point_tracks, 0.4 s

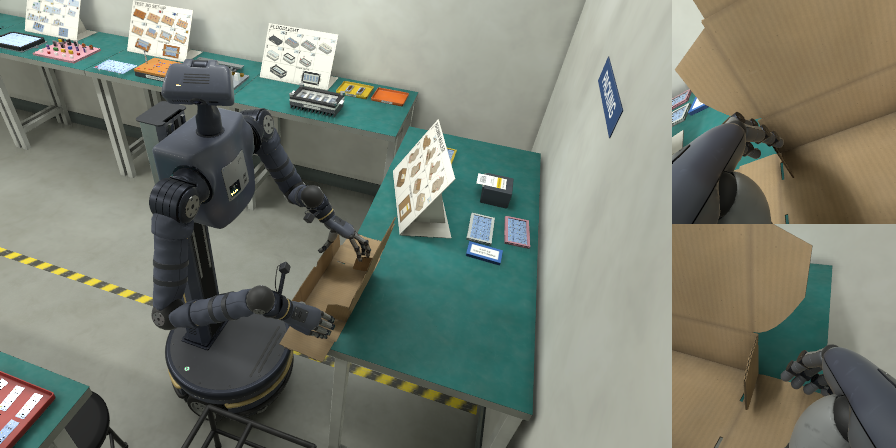R -57 270 1379, 18 30 93, 92 29 -27, 76, tips 15 1 125, 21 93 125, 4 93 125, -13 93 122, -28 95 107. L 23 103 1565, 0 89 45, -97 -10 21, 96, tips 15 29 112, 22 -106 123, 6 -128 111, -13 -111 120, -28 -108 100. Base. Camera 1956, 5 -76 -65
0: (305.3, 310.7, 1.267)
1: (300.5, 310.5, 1.392)
2: (330.4, 321.8, 1.366)
3: (0.015, 0.001, 0.125)
4: (0.021, 0.093, 0.125)
5: (0.004, 0.093, 0.125)
6: (-0.013, 0.093, 0.122)
7: (-0.028, 0.095, 0.107)
10: (341.9, 221.9, 1.511)
11: (324.8, 252.3, 1.577)
12: (359.1, 256.5, 1.552)
13: (0.015, 0.029, 0.112)
14: (0.022, -0.106, 0.123)
15: (0.006, -0.128, 0.111)
16: (-0.013, -0.111, 0.120)
17: (-0.028, -0.108, 0.100)
base: (0.000, 0.000, 0.000)

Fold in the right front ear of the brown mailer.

0: (303.6, 313.0, 1.264)
1: (298.8, 312.6, 1.389)
2: (328.8, 324.0, 1.363)
3: (0.015, 0.002, 0.125)
4: (0.021, 0.092, 0.125)
6: (-0.013, 0.094, 0.122)
10: (343.7, 224.7, 1.516)
11: (324.9, 254.0, 1.582)
12: (359.1, 259.4, 1.561)
13: (0.015, 0.028, 0.113)
14: (0.021, -0.105, 0.124)
15: (0.004, -0.120, 0.116)
